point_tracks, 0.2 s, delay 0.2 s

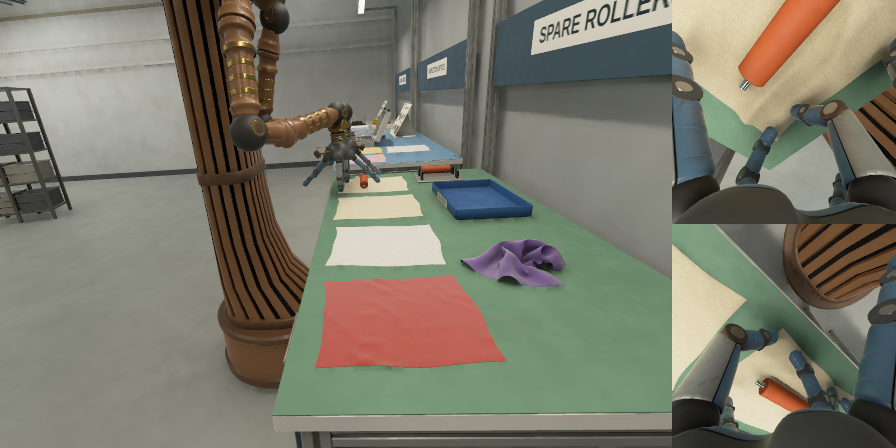R 22 -154 1400, 7 94 34, 8 -35 93, 30, tips 0 -25 179, 146 0 157, 0 25 179, -146 0 158. L 50 -211 1571, 7 93 35, -8 36 -93, 34, tips 0 27 180, 144 0 159, 1 -27 180, -146 0 157. Base. Camera 1186, -7 -94 -34
0: (338.5, 155.2, 1.359)
1: (340.0, 186.5, 1.376)
2: (340.8, 183.5, 1.423)
3: (0.000, -0.025, 0.179)
4: (0.146, 0.000, 0.157)
5: (0.000, 0.025, 0.179)
6: (-0.146, 0.000, 0.158)
10: (344.5, 149.8, 1.529)
11: (345.7, 177.9, 1.546)
12: (346.3, 175.1, 1.596)
13: (0.000, 0.027, 0.180)
14: (0.144, 0.000, 0.159)
15: (0.001, -0.027, 0.180)
16: (-0.146, 0.000, 0.157)
base: (0.000, 0.000, 0.000)

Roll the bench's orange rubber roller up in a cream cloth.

6: (-0.145, 0.000, 0.158)
10: (344.4, 150.2, 1.528)
11: (346.0, 177.4, 1.561)
12: (346.2, 176.3, 1.580)
13: (0.000, 0.012, 0.174)
14: (0.135, 0.000, 0.166)
15: (0.000, -0.008, 0.171)
16: (-0.137, 0.000, 0.164)
